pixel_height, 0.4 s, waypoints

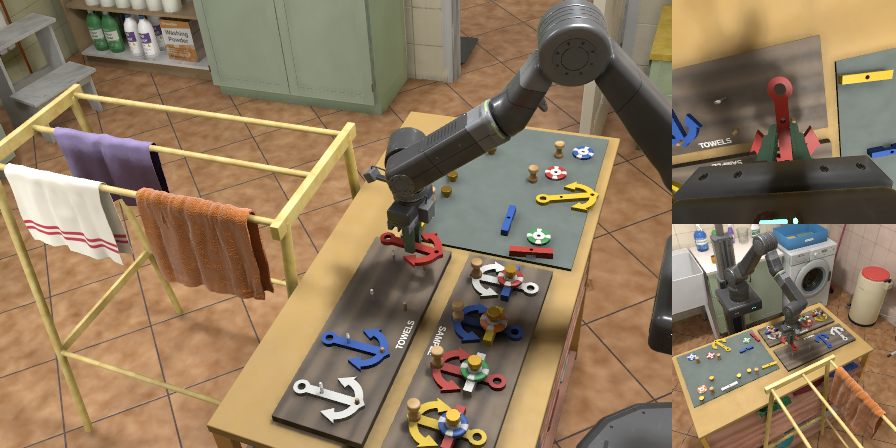R 40 1007 1133, 0 100 1, 51 0 86, 16. Base. Camera 1109, -7 64 77, 99 12 0

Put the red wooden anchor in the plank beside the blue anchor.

R378278086499487500493 B500500500
